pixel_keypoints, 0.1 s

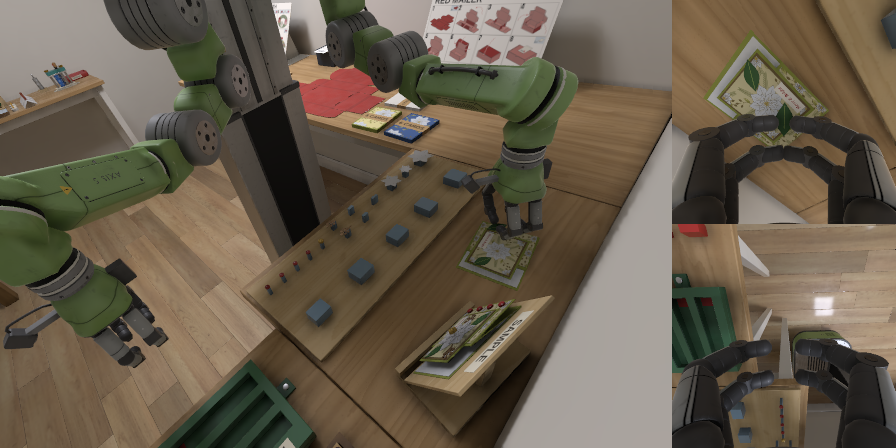R -289 173 491, 20 70 68, -70 -38 60, 22, tips 18 -19 131, 18 19 130, -18 19 131, -18 -19 130. L 321 4 607, 20 71 67, -8 -67 74, 10, tips 18 13 130, 18 -13 131, -18 -6 131, -18 6 131. Base. Camera 1312, -18 -72 -67

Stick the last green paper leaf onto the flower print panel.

R253603500315679503307657497t500499500i500500500m500500499r500500500 L700426478683500476691510488t500498499i500504498m500505497r500496498 B500500500
